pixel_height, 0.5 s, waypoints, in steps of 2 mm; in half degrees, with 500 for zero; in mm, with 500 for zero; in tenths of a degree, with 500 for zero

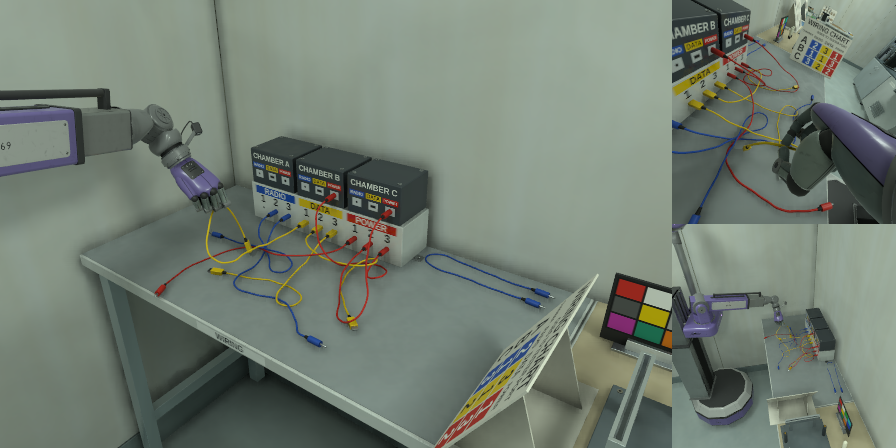R -275 526 1092, 13 97 22, 74 5 -68, 0, tips 18 39 103, 20 54 103, 7 33 70, -8 29 64, -17 31 57. Base. Camera 1423, -1 46 89, 100 2 0

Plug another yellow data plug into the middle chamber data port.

R188251412500500500500t500508496i501492494m500500501r500500499l501500501
